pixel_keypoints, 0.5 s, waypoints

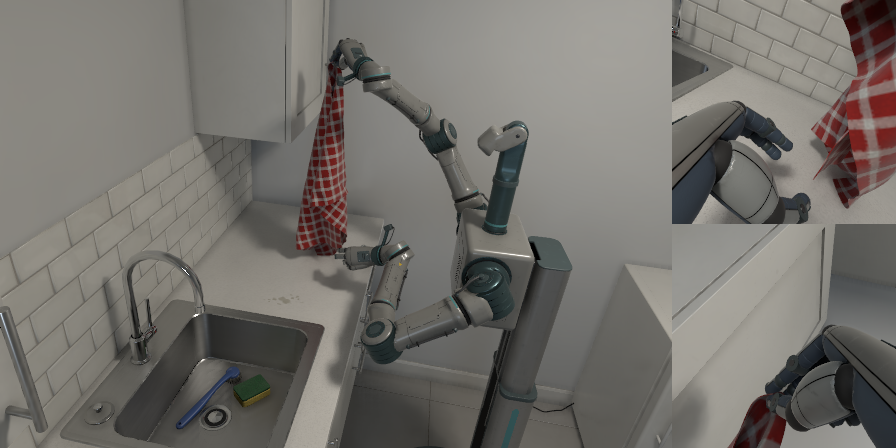R -2 -491 1448, -43 -2 90, -14 -99 -9, 0, tips 17 41 123, 26 48 119, 6 48 123, -8 28 65, -17 31 56. L 42 95 1645, -26 3 97, 96 -9 26, 47, tips 15 -17 122, 24 -79 123, 6 -79 123, -9 -32 78, -18 -32 70. Camera 1881, 5 -88 -47

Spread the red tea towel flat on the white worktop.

R517236500t503532482i493488494m497485491r500500499l501500501 L522540504522538505500541502t500501500i500499500m500498500r500500500l500500501
